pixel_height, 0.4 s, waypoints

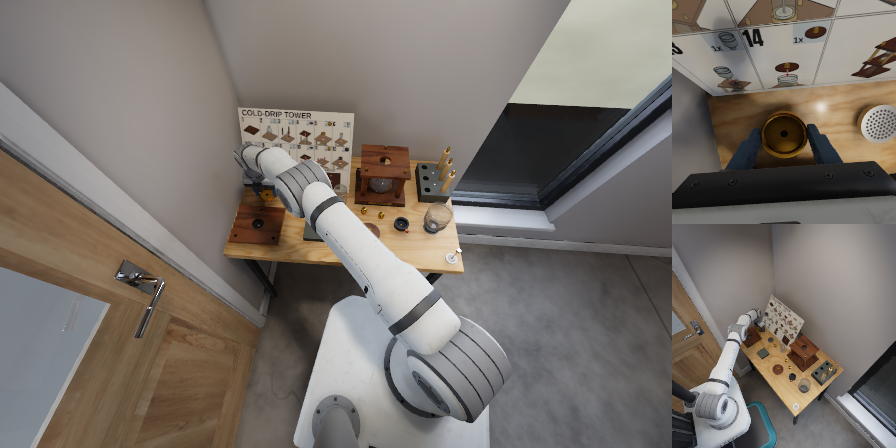R -271 802 627, 1 99 12, 100 0 -8, 60. Camera 844, 0 86 52, 100 0 0

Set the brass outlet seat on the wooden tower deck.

R296171135500500500496
